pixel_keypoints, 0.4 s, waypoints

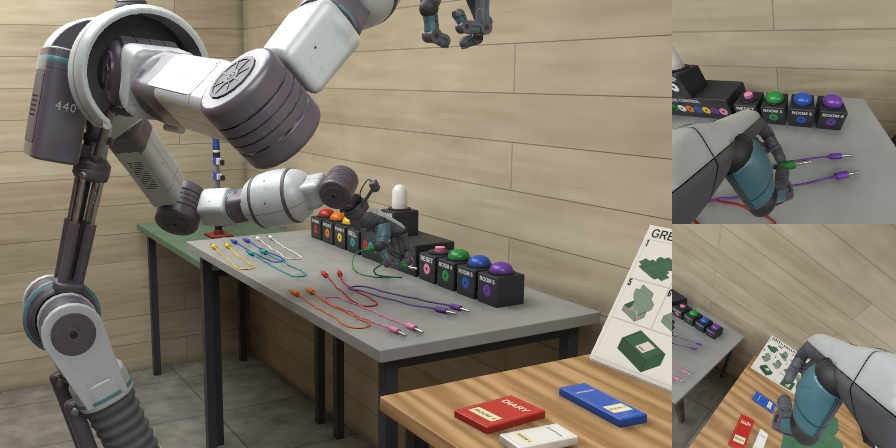R 193 -282 1366, 1 98 18, 89 -9 45, 10, tips 24 37 133, 26 80 135, 9 54 93. L 158 109 2065, 29 93 -22, -62 1 -78, 0, tips 24 -44 133, 27 -72 135, 9 -56 79. Base. Camera 553, -1 -98 -17

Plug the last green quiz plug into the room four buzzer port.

R620132500611238501625238499t500500500i500500500m500500500 L548497505563565508566564509t501491496i501507496m500500500
